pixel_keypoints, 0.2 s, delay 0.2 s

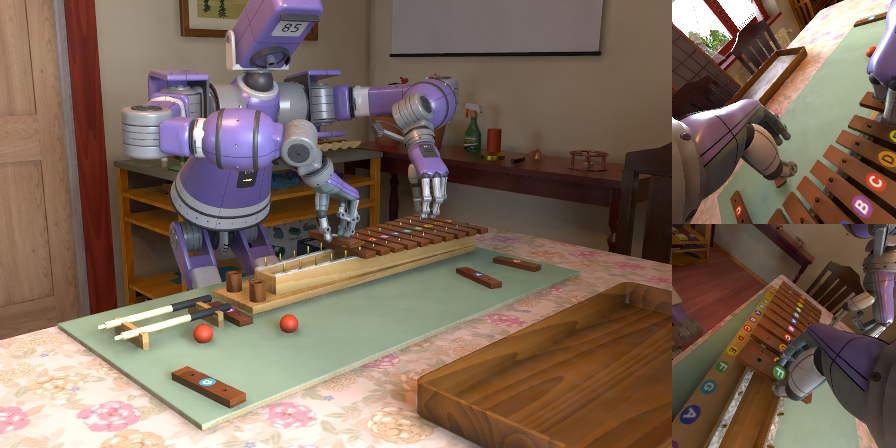R -1 21 1390, 0 98 22, 74 -15 65, 24, tips 15 28 124, 23 67 125, 7 66 125, -10 43 56. L 181 -29 1415, -1 97 23, -30 -22 93, 35, tips 15 -21 124, 24 -72 125, 6 -72 125, -10 -40 66. Base. Camera 448, 0 -97 -23

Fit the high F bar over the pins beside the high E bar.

R499431500494519504503515497t501511497i500496499m500493498r500500500 L587392500581475498590482502t500500500i500501500m500501500r500499499
